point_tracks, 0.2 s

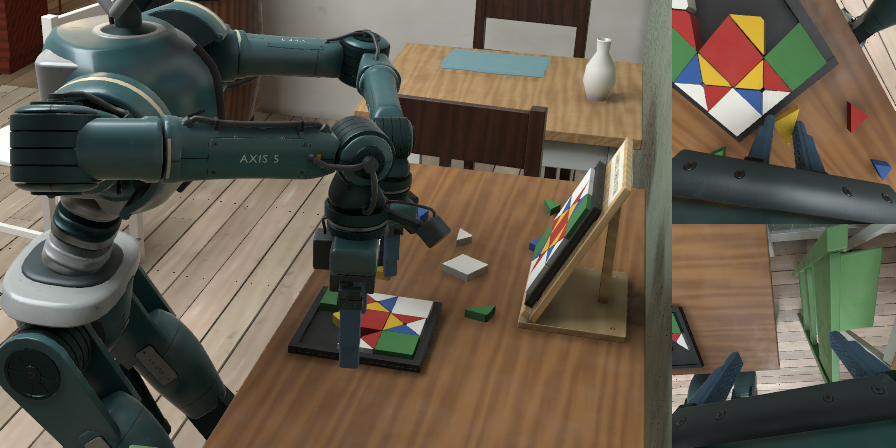R 19 115 1197, -2 91 41, -9 41 -91, 110. L 77 63 1690, -2 91 41, -37 -39 84, 24. Base. Camera 818, 2 -91 -41
0: (355.9, 228.5, 1.147)
1: (356.8, 299.6, 1.256)
2: (347.9, 358.0, 1.137)
10: (387.3, 192.2, 1.640)
11: (378.8, 257.3, 1.708)
12: (390.3, 269.1, 1.671)
base: (0.000, 0.000, 0.000)

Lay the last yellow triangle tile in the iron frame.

10: (378.6, 206.5, 1.590)
11: (374.0, 273.4, 1.657)
12: (378.2, 285.4, 1.621)
